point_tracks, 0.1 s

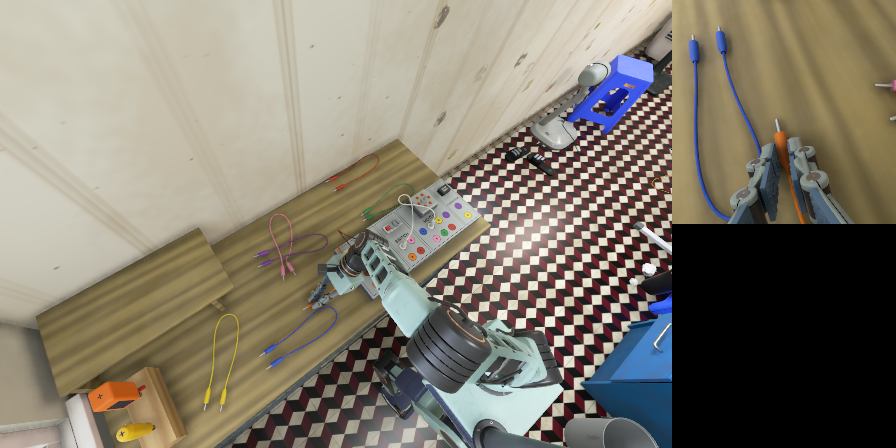R -60 232 926, -53 63 57, -51 -77 39, 11. Base. Camera 952, 4 -47 -88
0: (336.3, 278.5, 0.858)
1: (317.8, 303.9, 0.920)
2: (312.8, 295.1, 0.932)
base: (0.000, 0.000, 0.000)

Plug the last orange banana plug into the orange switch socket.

0: (336.9, 277.6, 0.850)
1: (317.6, 301.5, 0.915)
2: (314.3, 295.8, 0.923)
